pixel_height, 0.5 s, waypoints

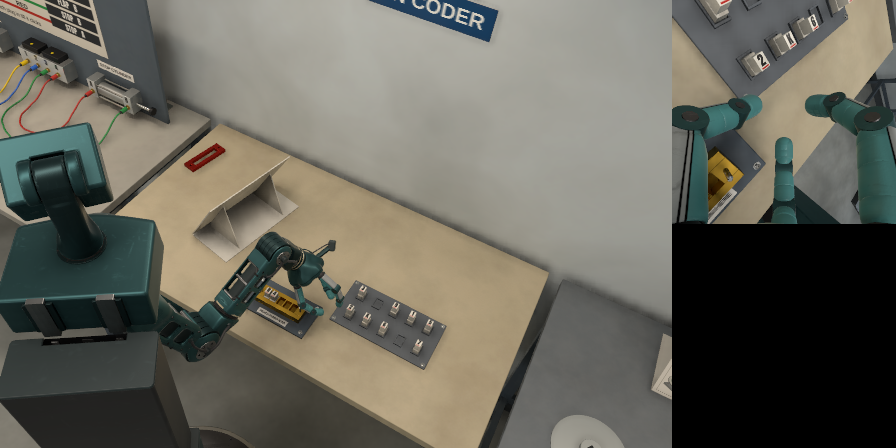R 64 1249 809, 57 76 -32, -9 -33 -94, 45, tips 0 -31 152, 27 15 152, -27 16 153. Base. Camera 1343, 5 76 65, 100 -7 0

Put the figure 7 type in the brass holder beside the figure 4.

R401325093500501498501t500500500i500501500m500500499 B500500500
